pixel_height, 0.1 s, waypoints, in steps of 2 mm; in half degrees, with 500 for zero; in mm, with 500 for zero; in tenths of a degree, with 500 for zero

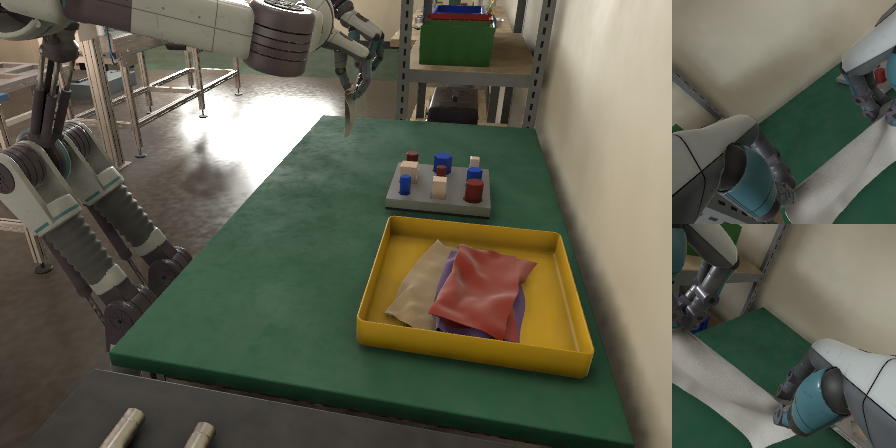R 46 349 1422, 4 100 -1, 99 -4 -9, 0, tips 22 50 154, 31 67 156, 5 61 155. L 91 329 1610, 5 100 -2, -93 6 35, 0, tips 22 -46 153, 30 -59 154, 5 -55 152. Base. Camera 1303, 0 47 88, 100 0 0

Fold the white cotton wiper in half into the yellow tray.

R352088482501500499500t502526489i498481492m501492496 L366066492501500502500t505465484i498523488m502506496 B501500500
